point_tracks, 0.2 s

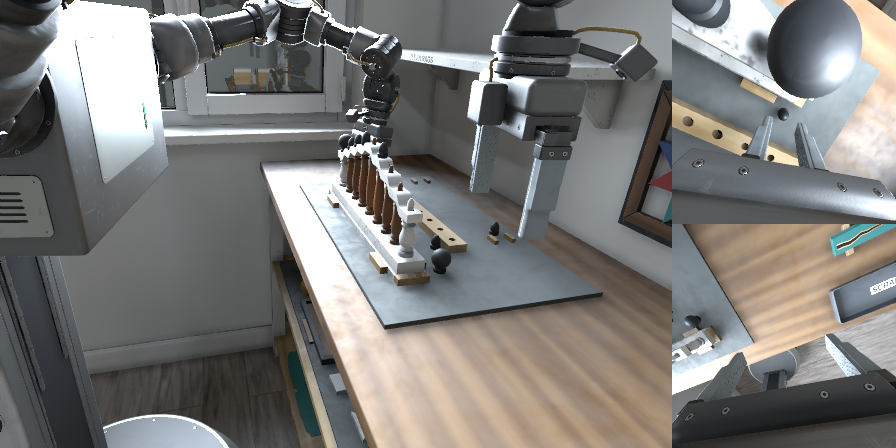R 168 -23 438, -3 91 41, 8 41 -91, 110. L 75 -141 1140, -18 93 32, -50 -36 78, 32. Base. Camera 1187, 3 -91 -41
0: (527.6, 73.5, 0.390)
1: (478.2, 179.3, 0.497)
2: (535.1, 226.9, 0.379)
10: (373.2, 122.3, 1.102)
11: (358.3, 166.1, 1.160)
12: (369.5, 171.4, 1.119)
base: (0.000, 0.000, 0.000)

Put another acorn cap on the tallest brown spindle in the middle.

0: (527.7, 73.7, 0.390)
1: (478.2, 179.4, 0.498)
2: (535.1, 227.0, 0.379)
10: (372.3, 128.8, 1.108)
11: (357.6, 172.1, 1.166)
12: (368.7, 177.6, 1.126)
